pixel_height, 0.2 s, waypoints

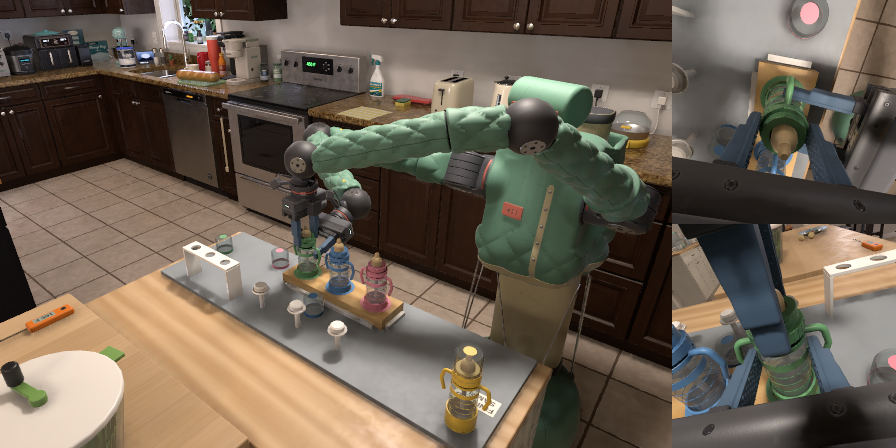R -78 619 1080, -61 30 -74, -77 0 64, 48. L -85 577 1075, -1 100 1, 68 0 73, 48. Base. Camera 721, -1 45 89, 100 1 0

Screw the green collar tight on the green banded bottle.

R308250102501500499491 L305236145500540500490 B499500500
